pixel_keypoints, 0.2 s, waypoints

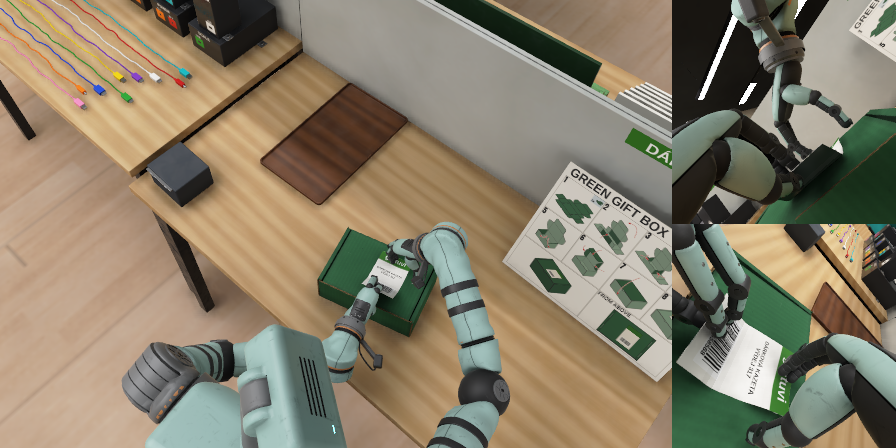R 153 98 1409, 9 59 80, -68 -56 48, 54, tips 13 5 104, 17 71 105, 4 73 105. L 91 141 1376, 32 -26 91, -25 90 35, 0, tips 11 -31 104, 18 -42 105, 3 -44 105. Base. Camera 1356, -1 -52 -85

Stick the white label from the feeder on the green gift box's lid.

R566521507580582503554552507t500500500i503508500m500504501 L525625500538602501543585499t501506500i499492500m500492500 B500500500
